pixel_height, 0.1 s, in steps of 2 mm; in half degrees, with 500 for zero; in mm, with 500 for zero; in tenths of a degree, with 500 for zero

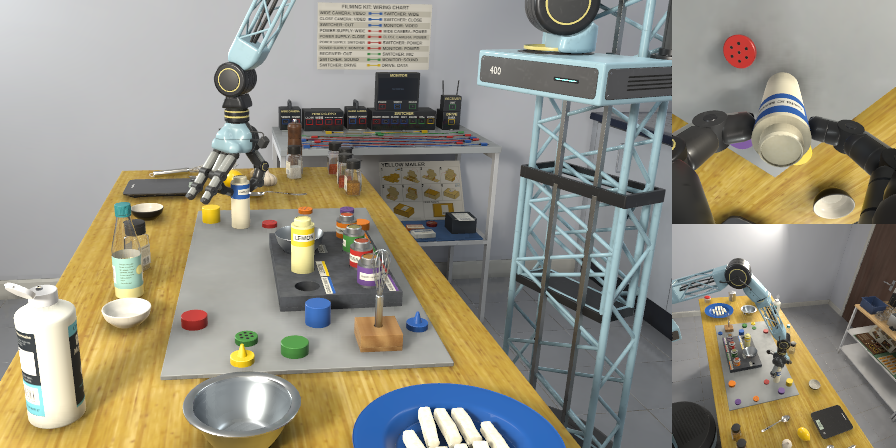R -232 456 1634, 0 100 -1, -68 0 -73, 42, tips 0 -36 158, 30 125 157, 0 30 161, -30 122 159. Base. Camera 1455, 1 31 95, 100 -2 0

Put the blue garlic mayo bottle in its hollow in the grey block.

R239190500500500500483t500509497i500494505m500484492r500497503 B500500500
